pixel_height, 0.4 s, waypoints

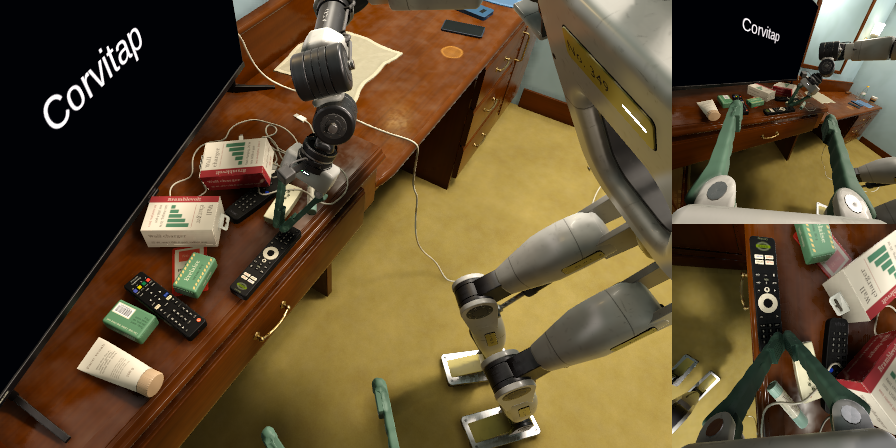R -105 755 610, -42 88 -21, -84 -29 45, 0. L -10 587 184, -38 7 92, 92 -8 39, 124. Camera 789, 0 78 63, 100 0 0

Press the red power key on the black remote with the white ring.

R282218044500500500501 L325414201
